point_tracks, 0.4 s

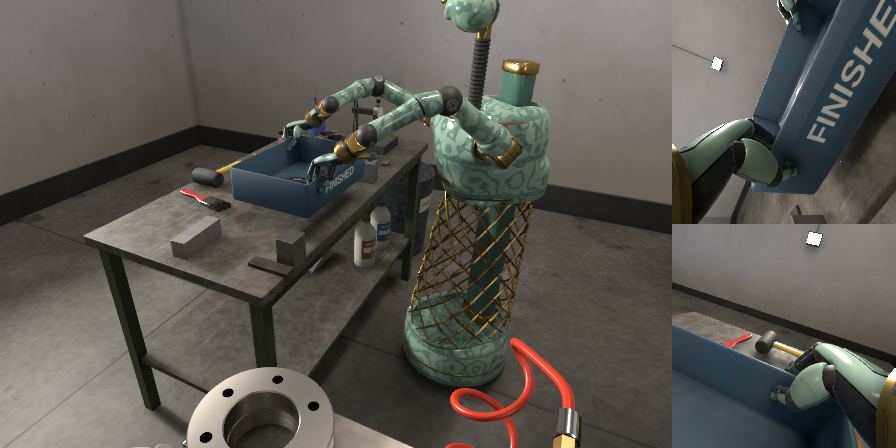R -163 -252 1497, -33 94 4, -85 -31 42, 0, tips 12 33 104, 18 43 106, 5 44 105. L -50 -95 1206, -30 92 25, 84 38 -38, 0, tips 13 -33 104, 18 -44 105, 4 -44 105. Camera 1352, 0 -88 -48
0: (297.7, 112.9, 1.492)
1: (288.4, 148.1, 1.493)
2: (283.6, 146.6, 1.501)
3: (0.012, 0.033, 0.104)
4: (0.018, 0.043, 0.106)
5: (0.005, 0.044, 0.105)
10: (329.6, 144.5, 1.176)
11: (319.3, 189.0, 1.203)
12: (313.2, 186.3, 1.210)
13: (0.013, -0.033, 0.104)
14: (0.018, -0.044, 0.105)
15: (0.004, -0.044, 0.105)

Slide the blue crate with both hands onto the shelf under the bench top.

0: (298.4, 111.9, 1.491)
1: (289.2, 147.0, 1.491)
2: (284.3, 145.6, 1.500)
3: (0.019, 0.068, 0.082)
4: (0.015, 0.016, 0.090)
5: (0.004, 0.031, 0.097)
10: (330.1, 143.3, 1.174)
11: (319.9, 187.8, 1.200)
12: (313.5, 185.1, 1.208)
13: (0.018, -0.067, 0.082)
14: (0.015, -0.020, 0.091)
15: (0.004, -0.031, 0.097)
